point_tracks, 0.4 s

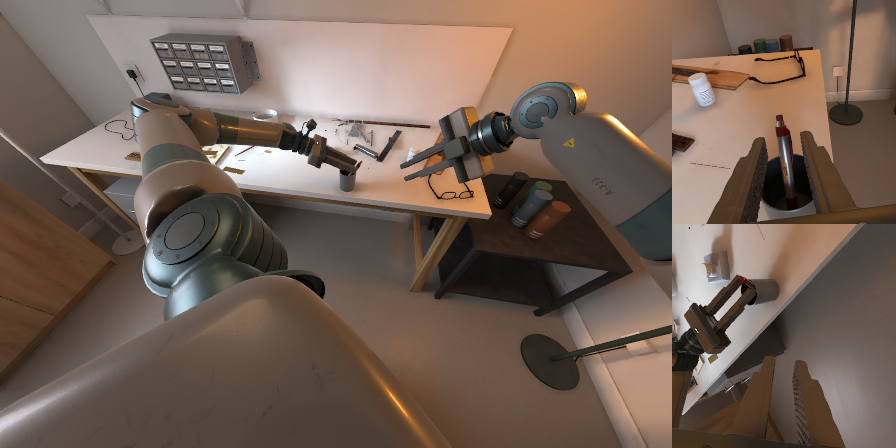R 178 -130 547, -49 13 86, 33 94 4, 20. L 63 -214 826, 90 30 31, -2 76 -65, 36. Camera 594, 0 -65 -76
0: (454.7, 149.5, 0.444)
1: (405.3, 162.1, 0.546)
2: (410.5, 177.6, 0.548)
10: (322.2, 152.1, 0.789)
11: (352.3, 169.5, 0.808)
12: (351.9, 160.6, 0.844)

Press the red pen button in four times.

10: (313.1, 145.5, 0.770)
11: (344.2, 165.4, 0.783)
12: (344.0, 152.9, 0.834)
